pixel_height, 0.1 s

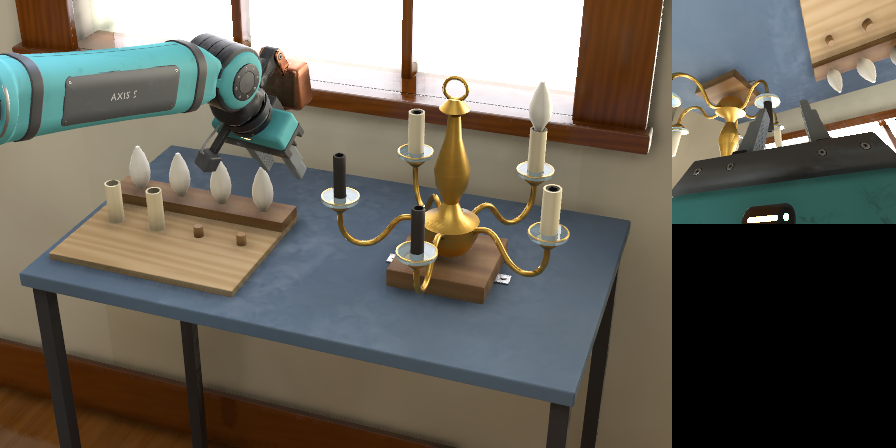R -86 710 1425, 30 83 48, -85 1 52, 44. Base. Camera 912, -1 49 87, 100 1 0

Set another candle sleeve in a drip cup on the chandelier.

R234166186500487501500 B500500500
